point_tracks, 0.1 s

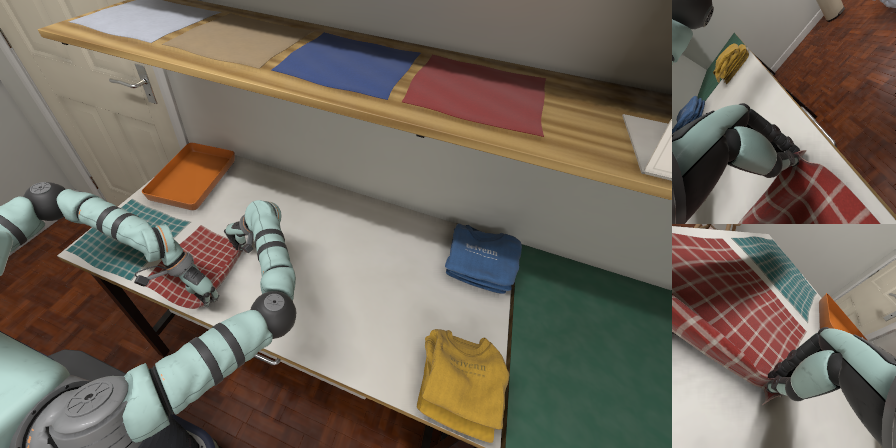R -292 67 1022, -8 66 75, -89 -38 24, 0, tips 12 31 105, 18 40 105, 3 40 106. L -336 201 887, -5 68 73, -92 -31 22, 0, tips 12 -35 104, 18 -42 105, 3 -40 105. Base. Camera 1641, 5 -67 -74
0: (231.5, 218.3, 0.933)
1: (240.0, 246.6, 1.020)
2: (234.5, 243.9, 1.025)
3: (0.012, 0.031, 0.105)
4: (0.018, 0.040, 0.105)
5: (0.003, 0.040, 0.106)
10: (194.0, 274.4, 0.799)
11: (202.4, 299.2, 0.889)
12: (208.9, 302.0, 0.885)
13: (0.012, -0.035, 0.104)
14: (0.018, -0.042, 0.105)
15: (0.003, -0.040, 0.105)
base: (0.000, 0.000, 0.000)

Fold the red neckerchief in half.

0: (230.4, 217.3, 0.932)
1: (239.5, 245.7, 1.019)
2: (234.0, 243.0, 1.024)
3: (0.019, 0.072, 0.080)
4: (0.014, 0.013, 0.088)
5: (0.005, 0.026, 0.096)
10: (191.8, 272.6, 0.798)
11: (200.5, 297.7, 0.888)
12: (206.9, 300.5, 0.884)
13: (0.019, -0.071, 0.080)
14: (0.014, -0.015, 0.088)
15: (0.005, -0.027, 0.097)
